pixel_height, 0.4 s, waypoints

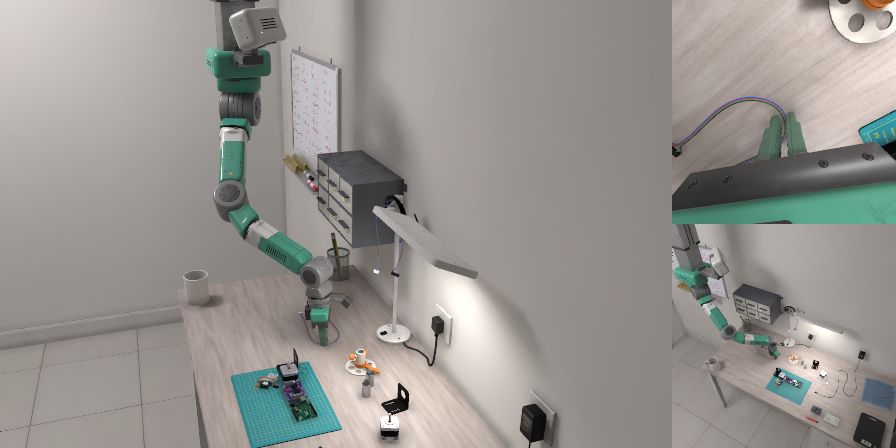R -39 995 1610, 8 100 0, -7 0 -100, 9. Base. Camera 1008, 0 36 93, 100 0 0

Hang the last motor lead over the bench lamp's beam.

R323340012500500500491 B501500500
